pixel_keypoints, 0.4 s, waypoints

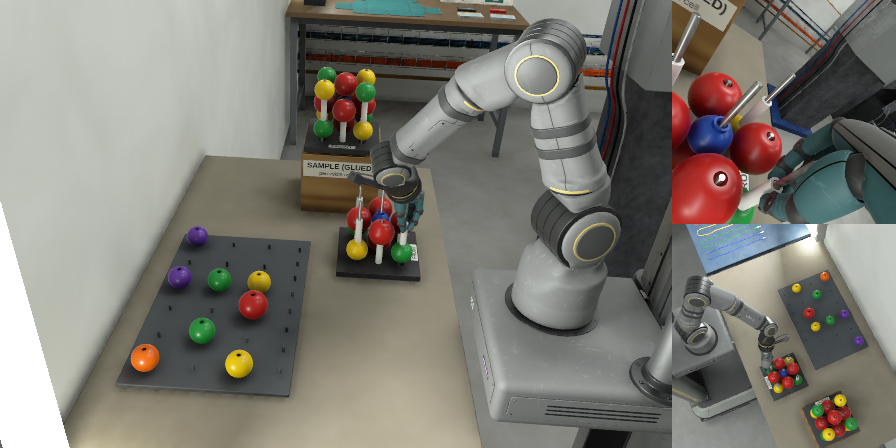R 138 1 1214, -4 82 57, 61 -43 66, 3, tips 12 30 104, 17 51 105, 4 40 104. Base. Camera 747, 4 -85 -53

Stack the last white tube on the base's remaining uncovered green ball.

R576419499564502497573493500t500499500i500500500m500500500 B500500500
